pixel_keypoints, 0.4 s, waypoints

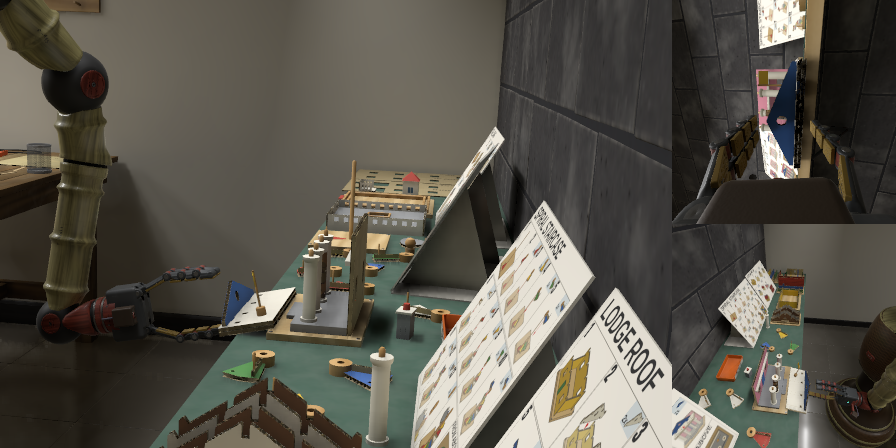R -212 133 1502, 98 -14 -14, 15 98 11, 84. Camera 441, 4 -98 -19

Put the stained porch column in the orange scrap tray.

R305585489375563509373612492
